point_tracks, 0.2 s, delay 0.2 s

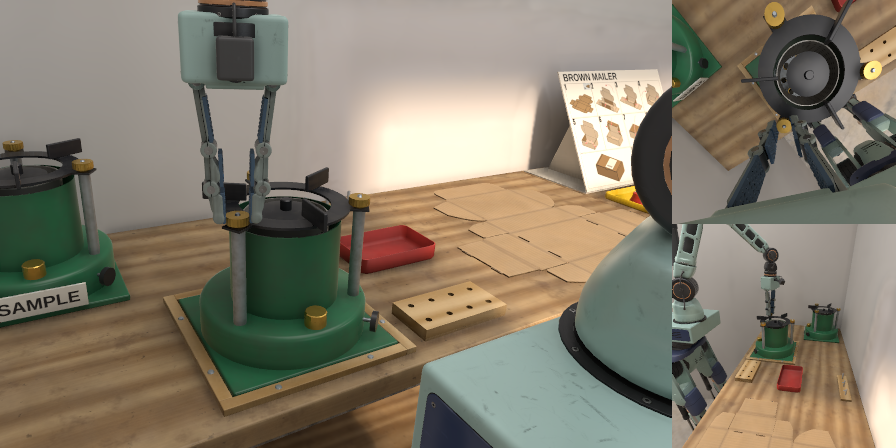R -103 -24 557, -5 92 38, 98 -3 19, 23. Base. Camera 398, 5 -92 -39
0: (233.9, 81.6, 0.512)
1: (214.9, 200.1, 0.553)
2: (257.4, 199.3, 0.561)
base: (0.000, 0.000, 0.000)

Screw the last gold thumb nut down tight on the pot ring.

0: (233.7, 81.5, 0.511)
1: (208.6, 200.1, 0.552)
2: (263.1, 199.3, 0.562)
